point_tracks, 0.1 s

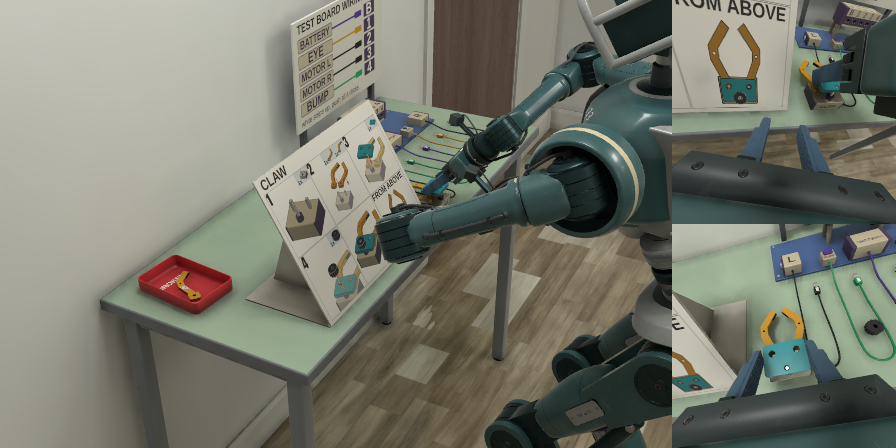R 220 -91 2002, -60 45 66, 49 -45 75, 59. L 241 -7 1907, -55 20 81, 73 -36 59, 38. Base. Camera 999, -3 -86 -50
0: (472.4, 154.3, 1.922)
1: (427.3, 189.2, 1.973)
2: (441.8, 174.3, 2.031)
10: (488.8, 207.3, 1.810)
11: (458.3, 214.8, 1.924)
12: (440.4, 224.5, 1.890)
base: (0.000, 0.000, 0.000)

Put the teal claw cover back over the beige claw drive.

0: (472.3, 157.9, 1.927)
1: (428.2, 191.7, 1.981)
2: (440.8, 178.5, 2.032)
10: (488.8, 207.2, 1.810)
11: (458.3, 214.7, 1.924)
12: (440.4, 224.4, 1.890)
